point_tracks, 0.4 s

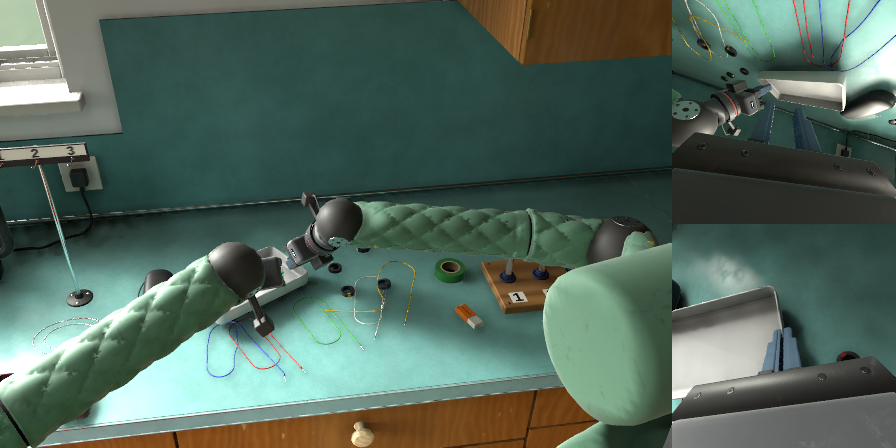R -87 80 1413, -46 39 80, 74 -32 58, 2. L -136 100 1190, 5 14 99, -98 18 3, 27. Camera 889, -2 -83 -56
0: (318.1, 239.6, 1.317)
1: (288.7, 263.2, 1.406)
2: (297.0, 259.4, 1.419)
10: (244.4, 275.5, 1.071)
11: (243.9, 282.5, 1.191)
12: (270.3, 277.7, 1.189)

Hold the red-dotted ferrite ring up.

0: (317.0, 242.4, 1.310)
1: (292.8, 262.6, 1.408)
2: (301.2, 260.0, 1.418)
10: (252.9, 272.8, 1.079)
11: (249.8, 290.6, 1.193)
12: (274.3, 284.5, 1.195)
